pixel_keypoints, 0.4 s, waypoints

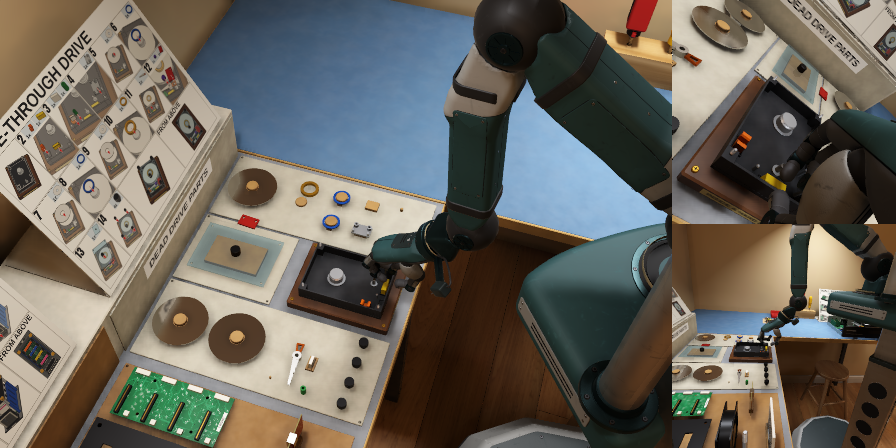R 95 101 1324, 2 62 78, -88 -35 30, 4, tips 17 34 106, 17 63 111, 6 44 74. Base. Camera 1145, 0 -62 -79

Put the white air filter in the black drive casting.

R551525492555593493544587492t500499500i500499498m500500500 B500500500
